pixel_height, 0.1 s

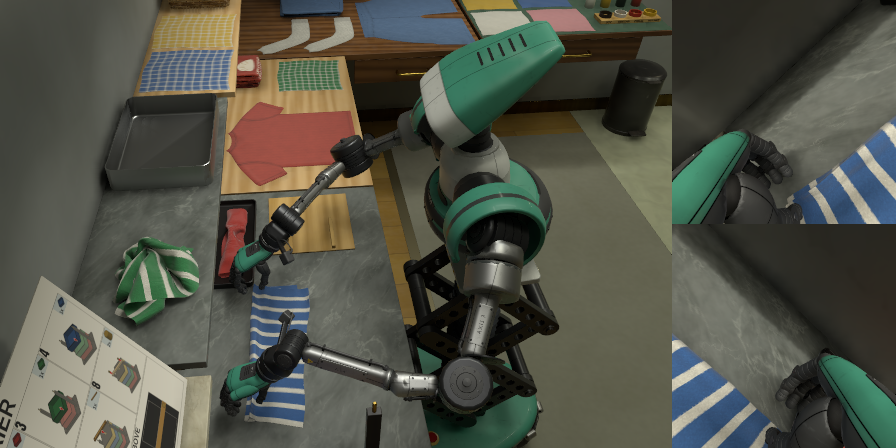R -216 1156 1066, 0 100 1, -98 0 -21, 29, tips 15 25 124, 21 69 125, 4 69 125, -12 70 122, -27 71 110. L -192 1158 743, 1 100 0, 100 -1 -2, 29, tips 15 -25 124, 21 -69 125, 4 -69 125, -13 -70 122, -27 -72 109. Base. Camera 1210, 0 66 75, 100 0 0

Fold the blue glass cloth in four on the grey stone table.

R256280068500487500505t500497500i500503500m500503500r500503500l499503500 L255392067500503500504t500502500i500498500m500498500r500498500l500498500 B500500500
